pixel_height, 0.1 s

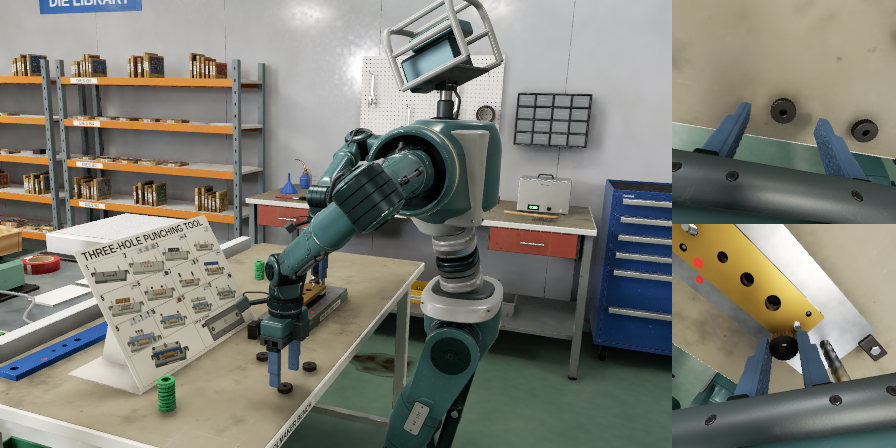R -36 460 1510, 0 100 0, -59 0 81, 28. L -87 519 1035, 0 100 0, 38 0 92, 68. Base. Camera 561, 1 21 98, 100 -2 0

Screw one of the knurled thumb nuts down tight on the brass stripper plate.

R314272095501489500472
